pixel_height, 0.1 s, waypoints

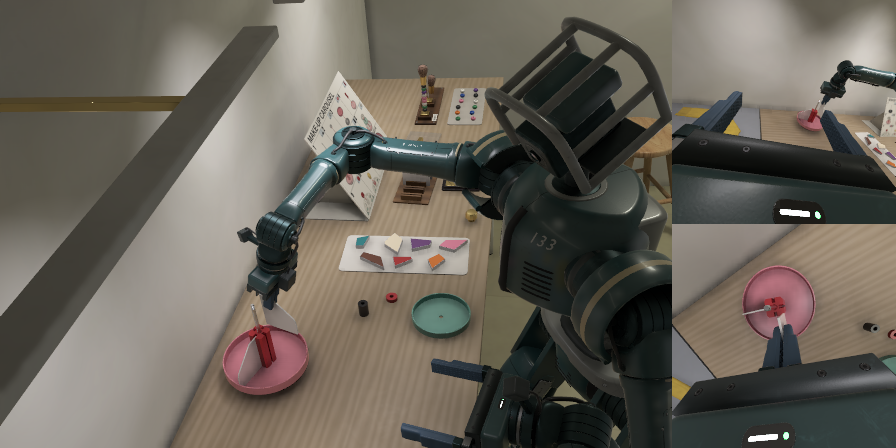R -253 966 1080, -24 96 15, 51 -1 86, 2. L 31 777 643, -90 7 43, 43 0 90, 110. Base. Camera 1171, -7 59 81, 99 12 0

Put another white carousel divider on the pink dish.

R266308198499501501498 L425397394 B500500500
